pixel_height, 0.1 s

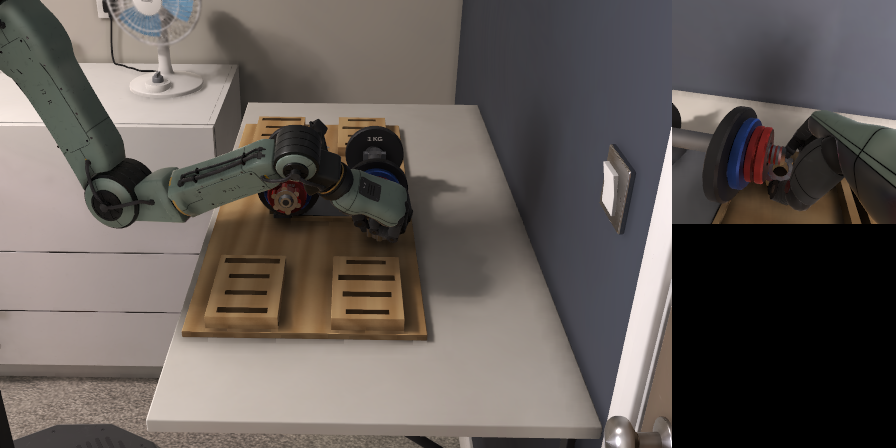R 87 697 1264, 8 87 49, 99 0 -17, 21, tips 20 27 148, 20 81 150, 8 52 83, -13 48 74. Base. Camera 738, 0 48 88, 100 -1 0

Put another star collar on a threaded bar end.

R387225051495500500486t500515498i502485497m500500496r500501497 B500500500
